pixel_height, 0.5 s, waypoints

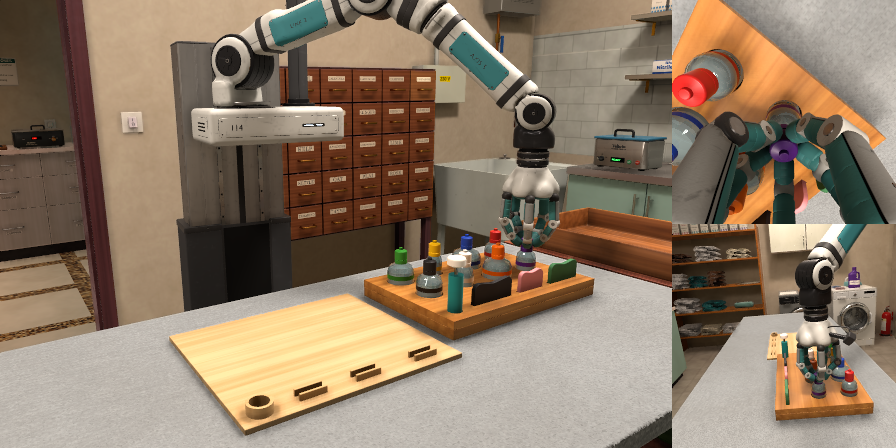R 384 286 1068, 1 100 1, 28 1 -96, 18, tips 0 -16 146, 15 -5 146, 10 14 146, -11 15 146, -17 -5 146. Base. Camera 382, 0 23 97, 100 1 0

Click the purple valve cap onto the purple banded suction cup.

R525245080498500501485t500507496i488505493m494491494r508489493l512503493 B500500500
